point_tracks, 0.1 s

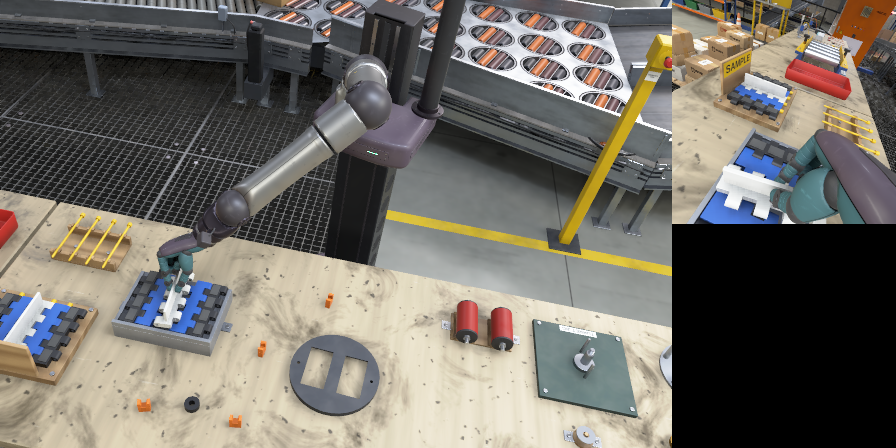R -361 137 1341, -17 91 38, -98 -21 6, 0, tips 15 35 125, 17 52 126, 7 44 67, -10 41 60, -22 41 55. Base. Camera 1163, 11 -72 -68
0: (175.6, 235.9, 1.296)
1: (176.1, 285.8, 1.340)
2: (167.4, 283.8, 1.342)
3: (0.015, 0.035, 0.125)
4: (0.017, 0.052, 0.126)
5: (0.007, 0.044, 0.067)
6: (-0.010, 0.041, 0.060)
7: (-0.022, 0.041, 0.055)
base: (0.000, 0.000, 0.000)

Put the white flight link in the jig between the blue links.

0: (176.7, 236.7, 1.300)
1: (175.6, 286.5, 1.343)
2: (167.2, 284.2, 1.345)
3: (0.016, 0.041, 0.123)
4: (0.018, 0.046, 0.124)
6: (-0.010, 0.042, 0.059)
7: (-0.021, 0.041, 0.055)
